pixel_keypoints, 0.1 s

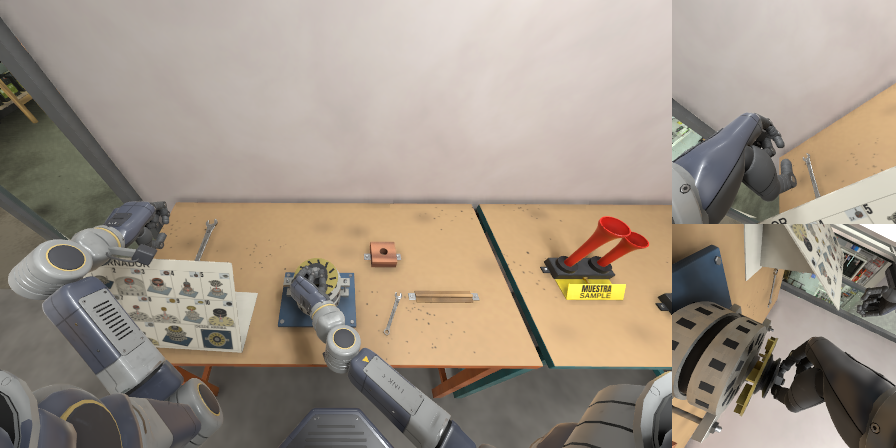R -57 127 716, 20 -53 82, -98 -17 13, 6, tips 17 31 124, 20 60 126, 7 43 66, -9 41 58, -21 41 53. L -389 13 613, 0 28 96, 0 96 -28, 9, tips 17 -30 106, 18 -64 108, 7 -44 74, -10 -40 66, -21 -39 60. Base. Head 0 50. Camera 810, 0 -64 -77

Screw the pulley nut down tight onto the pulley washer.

R464623502481571503475569502t501533485i502467482m500500498r499501499l500501499 L291483501329518499331496502t500500500i500500500m500500500r499500500l500499500 B500500500
